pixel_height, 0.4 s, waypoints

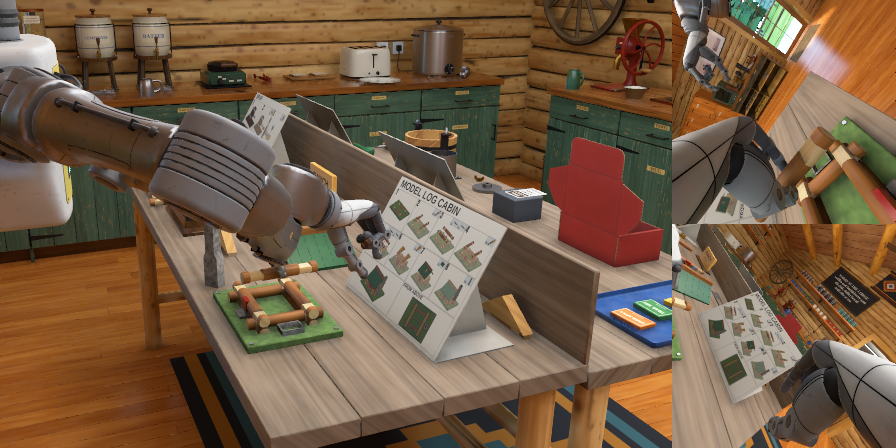R 56 457 1163, 38 91 14, 51 -34 79, 20, tips 14 26 135, 16 76 135, 6 47 79, -11 44 71. L -119 594 1460, 37 92 12, -43 5 90, 9, tips 16 -33 134, 17 -69 135, 7 -48 67, -11 -47 60. Base. Camera 729, 0 32 95, 100 0 0

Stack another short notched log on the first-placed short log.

R367259272500500500499t500500500i500499500m500500500r500500500 L283294084499507500491t501484495i502516495m500500500r500500500 B500500500
